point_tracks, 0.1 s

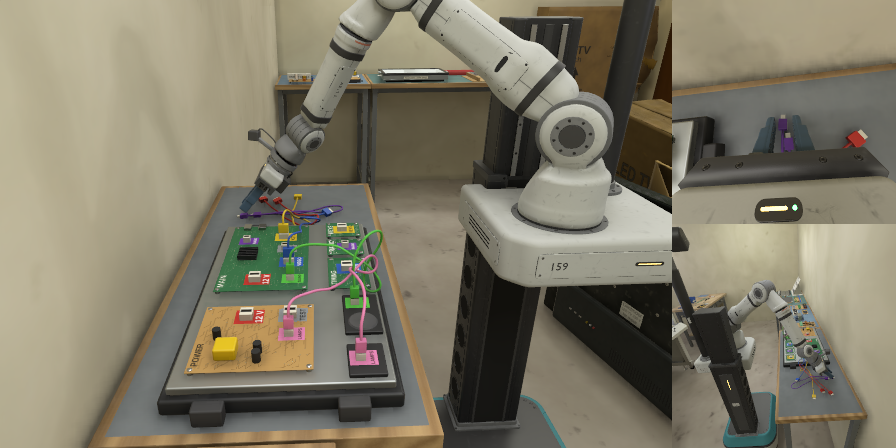R -213 -48 1172, -65 70 31, 0 -41 91, 24. Base. Camera 468, -1 -91 -41
0: (276.5, 166.3, 1.135)
1: (244.4, 206.4, 1.152)
2: (247.4, 199.6, 1.192)
base: (0.000, 0.000, 0.000)

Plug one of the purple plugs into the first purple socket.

0: (276.1, 167.1, 1.134)
1: (244.2, 207.4, 1.152)
2: (247.4, 200.6, 1.192)
